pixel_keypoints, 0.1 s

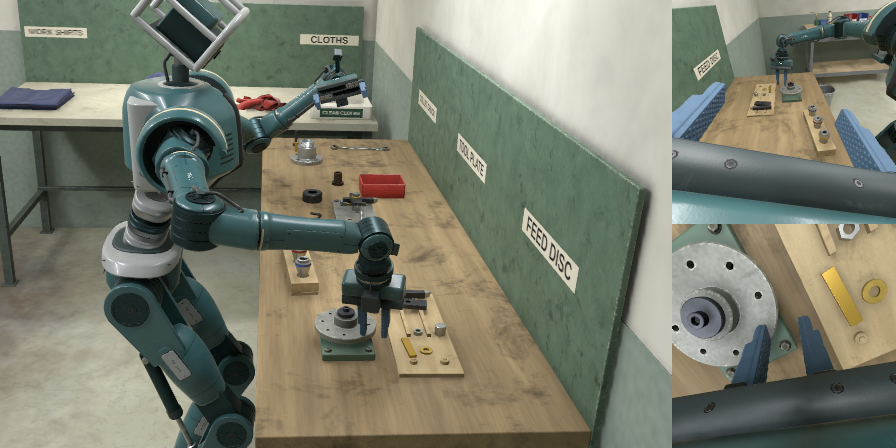R 72 197 1444, 3 83 56, 98 9 -18, 29. L 13 -321 1970, 6 43 -90, -97 24 5, 110. Base. Camera 758, 4 -93 -36

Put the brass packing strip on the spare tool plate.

R543574511527654502556656504 L501294499480322499528303499 B500500500
